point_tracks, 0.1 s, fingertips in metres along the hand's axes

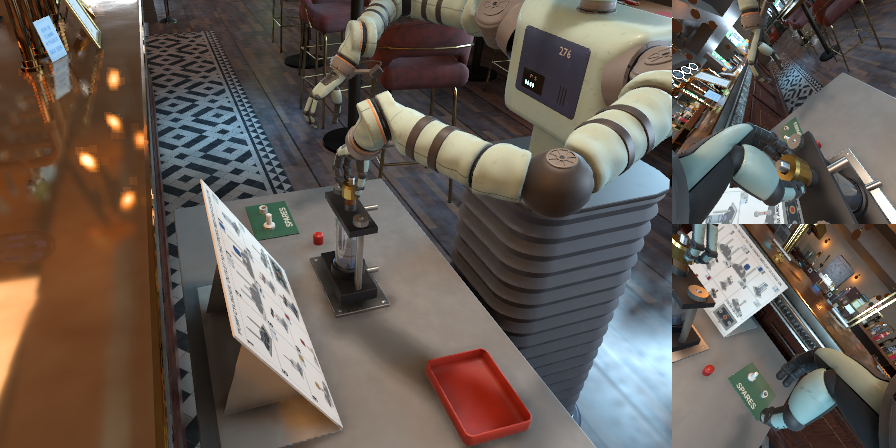R -26 -242 1221, -1 83 56, -89 25 -39, 38, tips 13 14 105, 20 65 105, 6 65 106. L 30 -74 1004, -1 82 57, 53 48 -69, 28, tips 12 -18 104, 20 -58 105, 5 -59 105. Base. Camera 750, 1 -83 -56
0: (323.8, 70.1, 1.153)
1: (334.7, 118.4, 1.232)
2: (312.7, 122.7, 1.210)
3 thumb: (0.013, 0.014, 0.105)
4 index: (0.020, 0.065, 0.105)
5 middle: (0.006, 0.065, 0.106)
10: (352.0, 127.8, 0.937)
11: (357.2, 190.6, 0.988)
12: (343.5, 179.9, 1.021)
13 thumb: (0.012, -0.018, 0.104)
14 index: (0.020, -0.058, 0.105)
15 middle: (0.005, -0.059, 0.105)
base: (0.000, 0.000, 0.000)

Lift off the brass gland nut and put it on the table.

0: (323.9, 70.1, 1.153)
1: (334.9, 118.3, 1.233)
2: (312.6, 122.7, 1.210)
3 thumb: (0.013, 0.013, 0.105)
4 index: (0.020, 0.066, 0.105)
10: (352.5, 113.4, 0.921)
11: (355.7, 176.2, 0.978)
12: (346.1, 169.0, 1.001)
13 thumb: (0.014, -0.039, 0.098)
14 index: (0.018, -0.047, 0.102)
15 middle: (0.005, -0.047, 0.101)
